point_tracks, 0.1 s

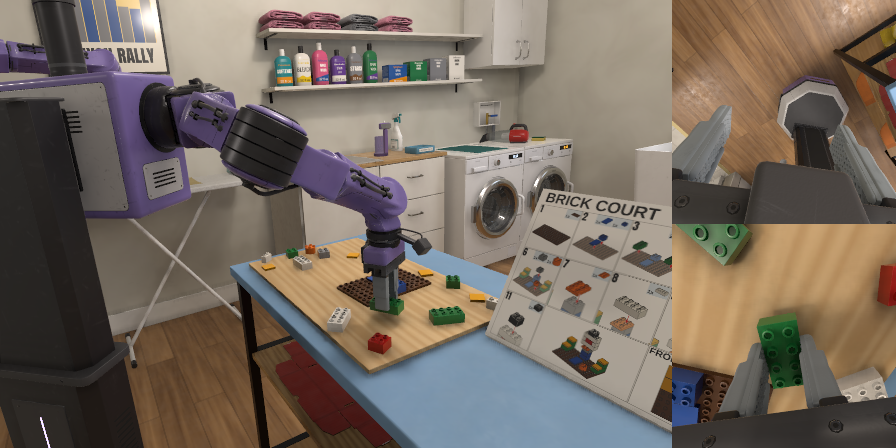R 104 156 879, 7 96 27, -52 26 -81, 31. L -662 -260 1301, 6 96 27, 97 1 -25, 94. Camera 444, -6 -96 -27
0: (383.3, 243.3, 0.846)
1: (390.7, 293.8, 0.899)
2: (380.1, 303.8, 0.858)
10: (109.4, 96.7, 1.269)
11: (133.4, 136.9, 1.287)
12: (101.9, 138.5, 1.315)

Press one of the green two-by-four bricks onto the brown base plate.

0: (367.5, 230.0, 0.896)
1: (376.7, 280.1, 0.941)
2: (363.4, 285.8, 0.916)
10: (109.4, 96.8, 1.269)
11: (133.3, 137.0, 1.287)
12: (101.9, 138.6, 1.316)
